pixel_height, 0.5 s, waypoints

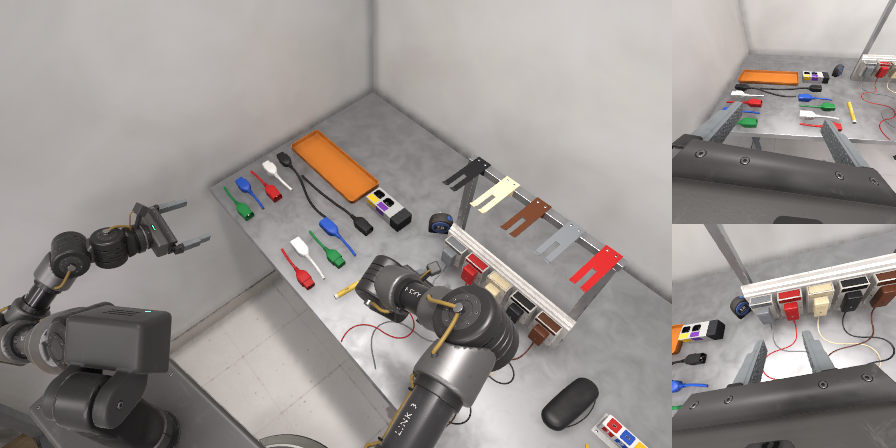R 165 992 541, 56 63 54, 69 1 -73, 50. L -432 923 701, 70 38 61, 58 19 -79, 110. Camera 1191, -6 81 59, 100 7 0

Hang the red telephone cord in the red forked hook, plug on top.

R461276112498510501500 L192220268
